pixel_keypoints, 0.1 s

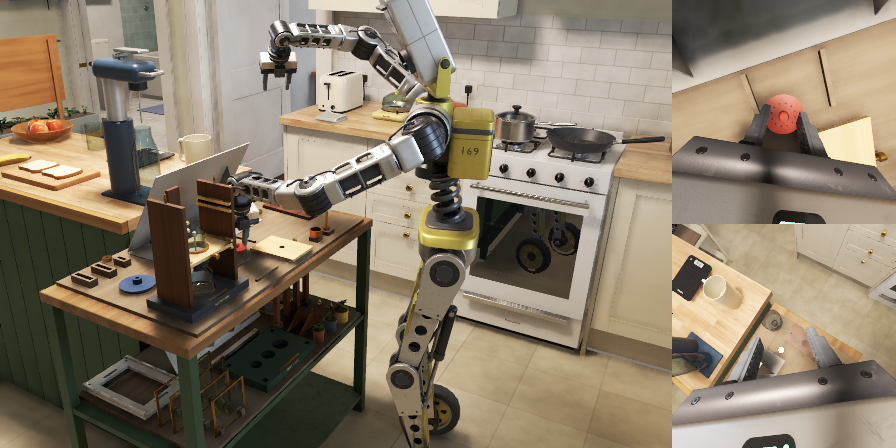R -193 -445 1981, -15 54 83, 97 -8 23, 60. L -296 55 1843, -14 80 58, 87 -19 47, 38. Base. Camera 804, 1 -92 -38

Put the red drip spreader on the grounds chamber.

L403477500404525495398527505 B500500500
